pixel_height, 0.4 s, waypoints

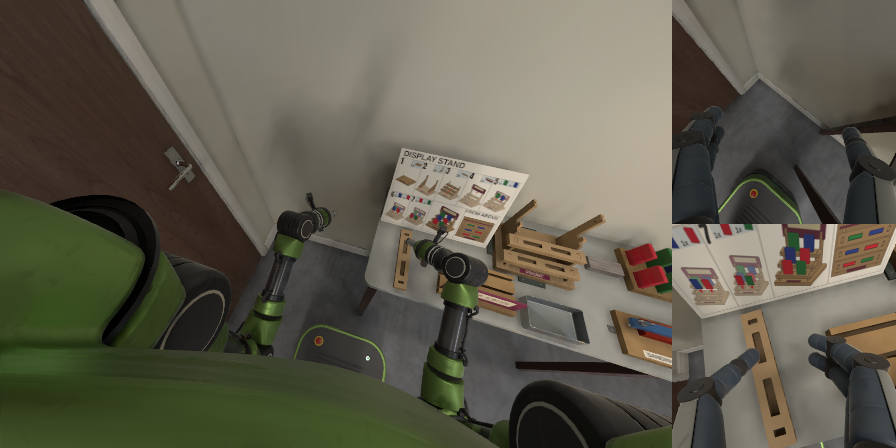R 305 696 329, 27 82 51, 89 0 -46, 53, tips 0 -36 145, 12 35 147, -12 35 147. L -76 697 448, -17 82 54, 95 0 30, 126, tips 0 75 145, 12 -74 147, -12 -74 147. Base. Camera 808, 0 85 52, 100 0 0

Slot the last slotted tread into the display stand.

R425247110500499501500t500502499i500500500m500500499 L315217111500500501500 B493514500
